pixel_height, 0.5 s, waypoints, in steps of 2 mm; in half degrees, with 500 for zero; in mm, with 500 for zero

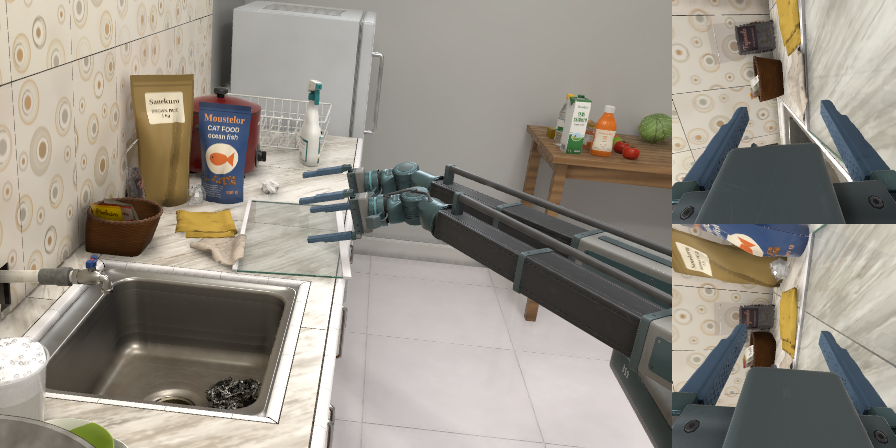R -11 559 1702, -95 27 14, 27 96 1, 80. L -10 559 1504, -95 27 13, 27 96 1, 80. Camera 1453, 3 35 94, 100 -9 0

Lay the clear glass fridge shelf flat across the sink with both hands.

R310195442500500499500 L308223442500500499500
